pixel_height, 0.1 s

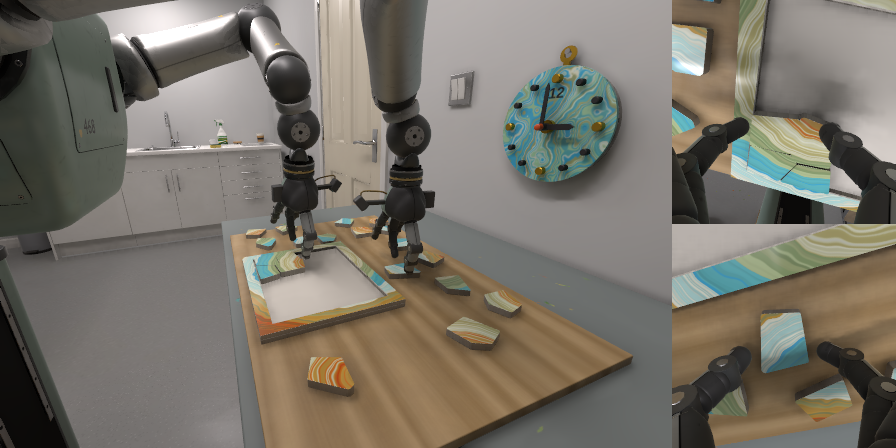R 125 255 551, 0 100 0, -18 0 98, 54, tips 0 -37 145, 23 102 129, 0 35 147, -23 102 129. L -84 237 601, -8 99 14, 46 16 -87, 58, tips 0 39 145, 23 -101 131, 0 -37 147, -23 -102 130. Base. Camera 305, -1 31 95, 100 2 0

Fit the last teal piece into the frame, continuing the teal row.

R400257049500500500501t500500500i500500500m500500500r500500500 L310228079499485498501t500500500i500498498m500500500r500500500 B500500500
